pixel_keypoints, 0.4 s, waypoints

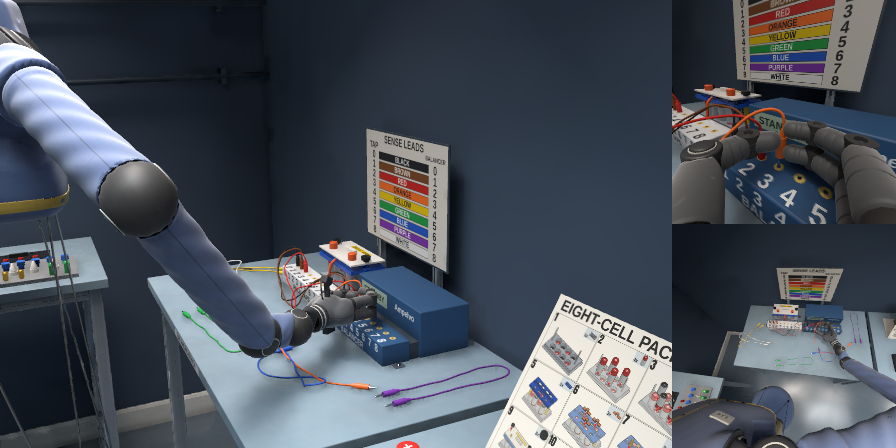R 61 172 1681, 56 -17 81, 83 12 -54, 2, tips 0 -15 159, 15 8 160, -15 10 161. Base. Camera 690, -2 -97 -25

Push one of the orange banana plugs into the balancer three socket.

R498630504523608503528610505t500515491i500489494m500486492 B500500500
